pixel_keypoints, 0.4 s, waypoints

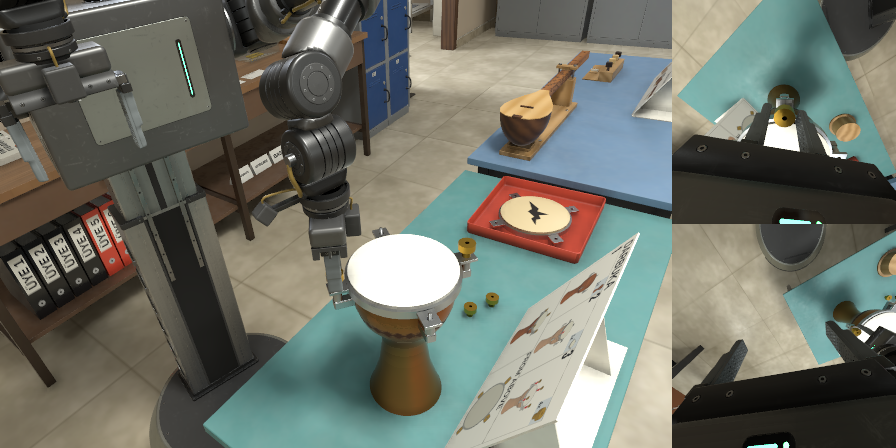R -306 -89 595, 10 82 57, 79 -41 45, 110. L -2 75 718, 10 82 57, -3 -57 82, 35. Base. Camera 780, -10 -82 -57

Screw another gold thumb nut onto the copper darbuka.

R214247500 L489474500482566487513580514 B500500500
